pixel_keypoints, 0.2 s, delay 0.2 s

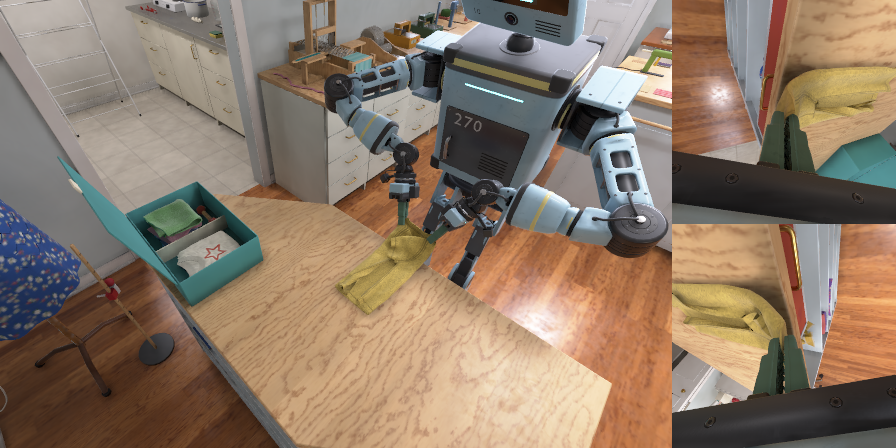R 212 -9 1062, -2 98 17, 61 -13 78, 4. L 293 45 1008, -57 63 53, -62 11 -78, 3. Base. Camera 818, 0 -71 -70

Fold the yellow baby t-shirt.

R562440475559498484565494489 L620486471589525482594521488 B500500500
